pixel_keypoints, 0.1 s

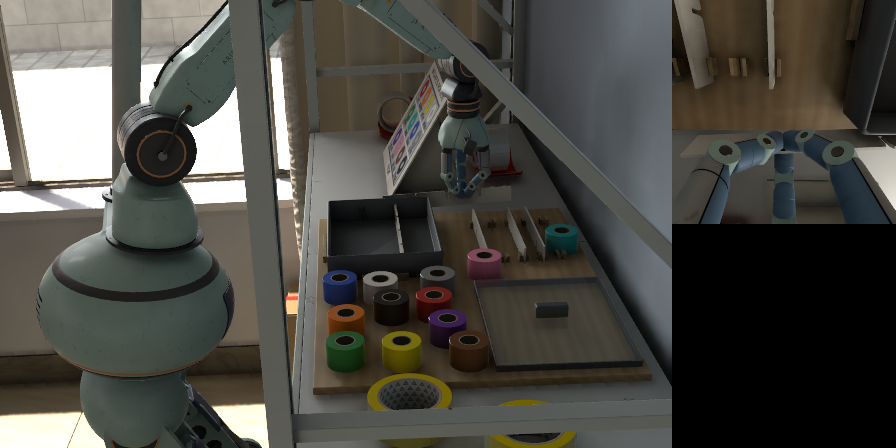R 240 -64 1859, 5 92 39, -87 -15 47, 0, tips 0 -7 146, 6 2 146, -8 5 147. Base. Camera 736, -5 -92 -39

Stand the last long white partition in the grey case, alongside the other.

R625334493633427492618424495t500515491i480490486m522487485 B500500500
